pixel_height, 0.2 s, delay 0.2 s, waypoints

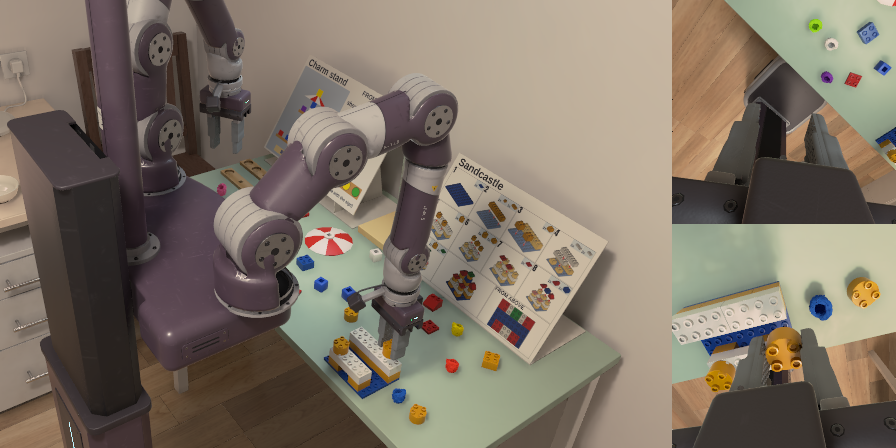R 177 950 1001, 0 100 0, 54 0 -84, 30. L -181 733 1361, 0 100 1, 95 0 -32, 41. Base. Camera 1057, 4 56 83, 100 -7 0

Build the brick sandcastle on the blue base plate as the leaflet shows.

R362351092500491501471 L225143325499500500500 B500500500
